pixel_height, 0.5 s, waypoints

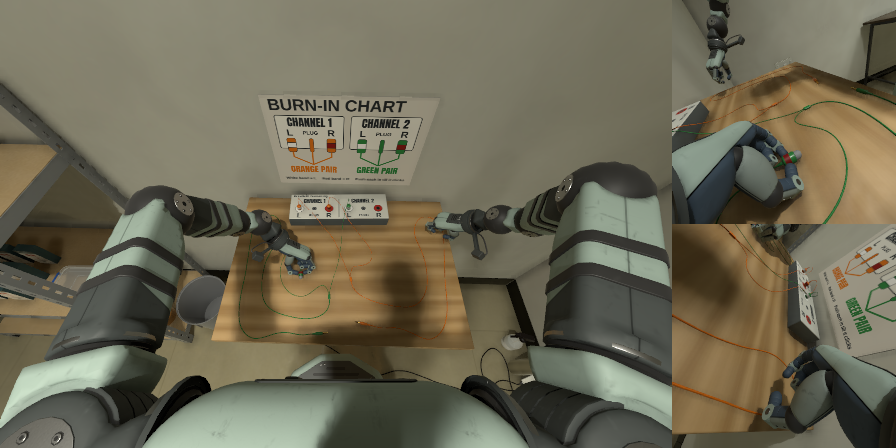R 317 687 402, 8 99 12, -85 0 53, 13, tips 14 22 91, 14 57 92, 5 36 62, -9 34 55. L -103 726 287, 4 87 -49, -100 0 -8, 4, tips 15 -26 90, 15 -50 91, 5 -36 62, -8 -34 56. Base. Head 0 57. Camera 724, 0 84 54, 100 0 0

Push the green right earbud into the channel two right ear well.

R438233037500500500501t499499500i500500500m500500500r500500500 L300273000500500500496t500492496i501508497m500500496r500500497 B500500500
